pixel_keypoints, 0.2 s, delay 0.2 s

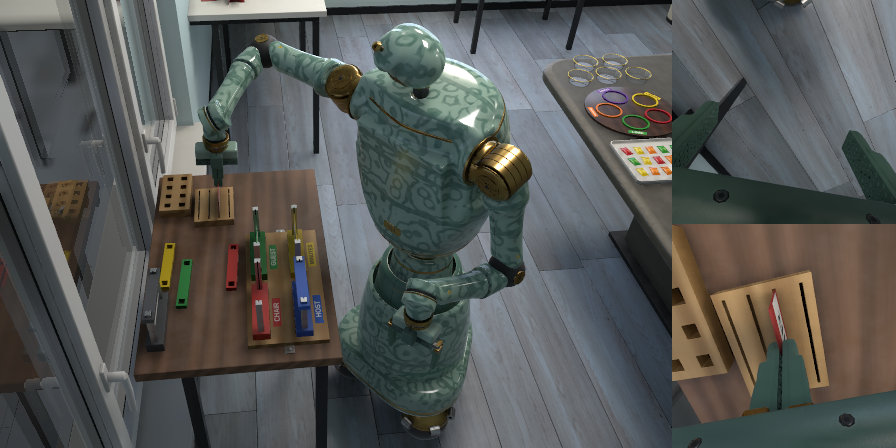R -330 -119 1868, -7 75 66, 99 -4 15, 1. L 191 319 1663, -1 75 66, 81 40 -43, 110. Base. Camera 2029, 2 -74 -67

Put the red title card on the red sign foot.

R382368461382423463387423463 L580642500 B500500500
